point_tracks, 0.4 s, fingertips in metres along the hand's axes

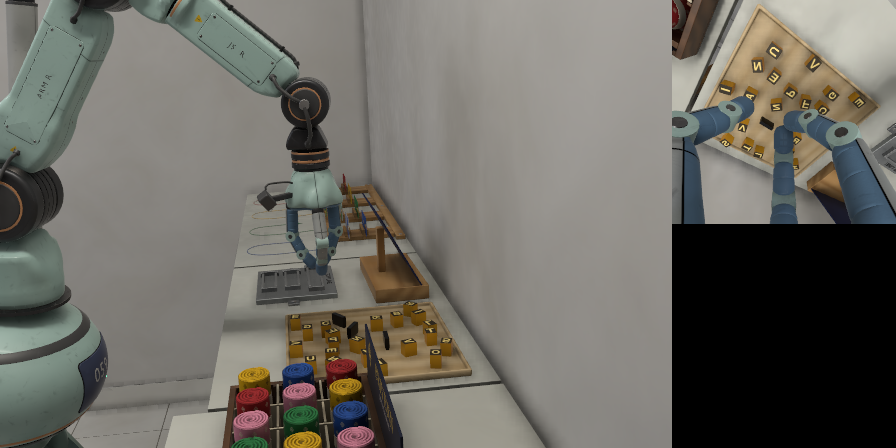R -29 57 1142, 6 97 25, -18 -24 95, 20, tips 0 -37 146, 8 4 147, -8 4 147. Base. Camera 1326, -6 -96 -25
0: (311.5, 185.5, 1.111)
1: (318.7, 262.1, 1.122)
2: (314.7, 255.0, 1.161)
3 thumb: (0.000, -0.037, 0.146)
4 index: (0.008, 0.004, 0.147)
5 middle: (-0.008, 0.004, 0.147)
base: (0.000, 0.000, 0.000)

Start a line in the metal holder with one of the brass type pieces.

0: (360.0, 209.2, 1.210)
1: (367.1, 279.2, 1.222)
2: (360.9, 272.2, 1.260)
3 thumb: (0.000, -0.038, 0.146)
